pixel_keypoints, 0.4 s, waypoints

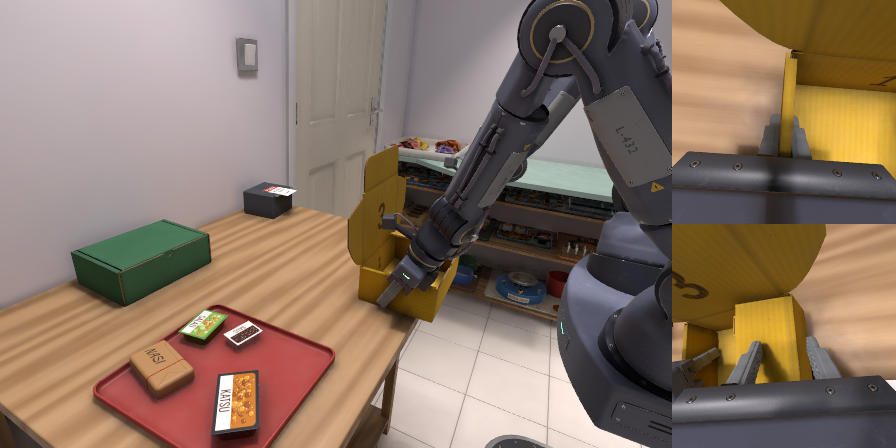R 216 19 897, -67 67 33, 44 0 90, 53. L 99 148 765, -46 71 54, 47 -32 82, 9. Base. Camera 1226, 4 -92 -38

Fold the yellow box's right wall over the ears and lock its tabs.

R612482498575540527582529511 L583555503549608499546615509 B500500500
